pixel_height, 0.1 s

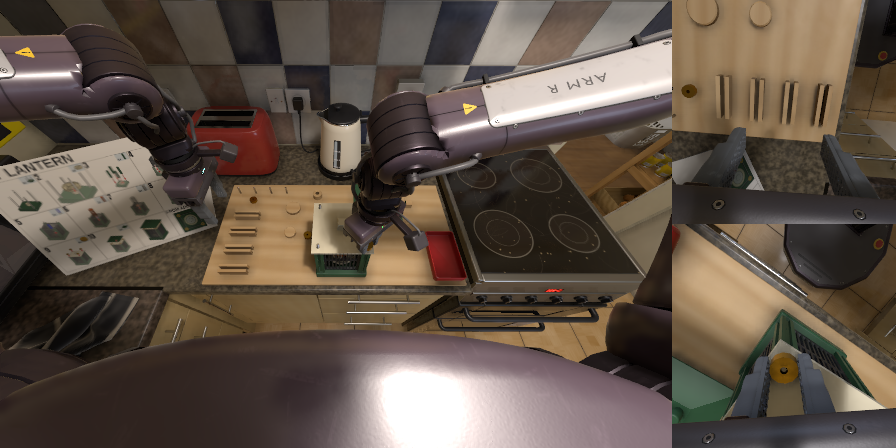R 70 436 227, 0 100 0, -77 0 -64, 24. L -271 405 307, 0 100 0, 0 0 -100, 66. Base. Head 0 57. Camera 628, 0 84 54, 100 0 0

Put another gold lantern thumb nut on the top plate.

R367243192500531500510 L215205223 B500500500 E501500
